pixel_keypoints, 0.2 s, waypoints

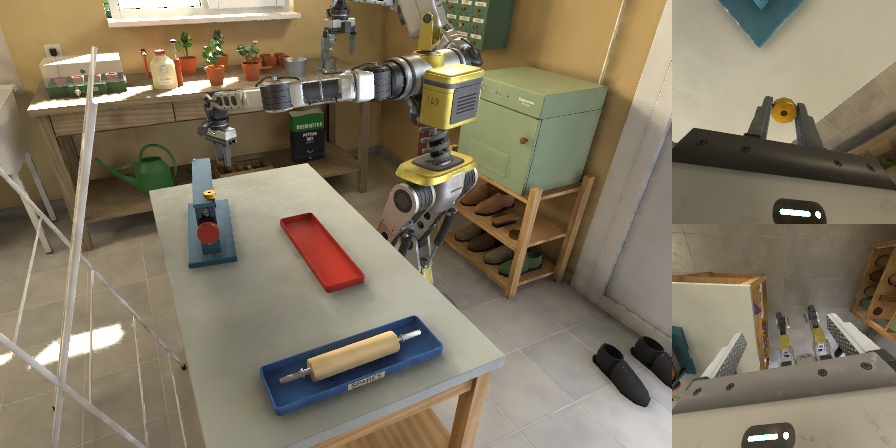R 14 -641 1682, 0 86 51, 77 -33 55, 110. L -384 -215 1531, 0 86 51, -79 -31 52, 31. Base. Camera 720, 0 -86 -51

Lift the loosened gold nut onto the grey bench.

R503193500 L388368523391416518394418526
